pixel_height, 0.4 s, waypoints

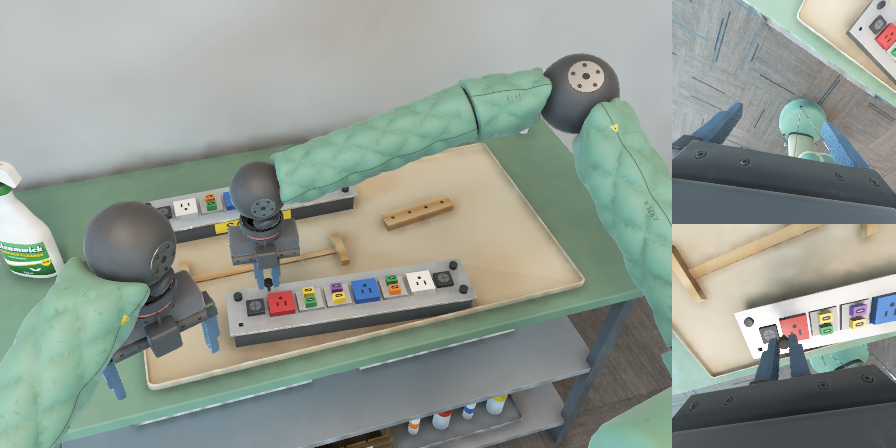R -110 886 760, 1 100 0, 98 -1 20, 14. L -199 691 458, 0 100 0, 83 0 55, 110. Camera 1004, 1 70 71, 100 -1 0

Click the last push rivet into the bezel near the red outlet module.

R239306097500500500486 L165363313
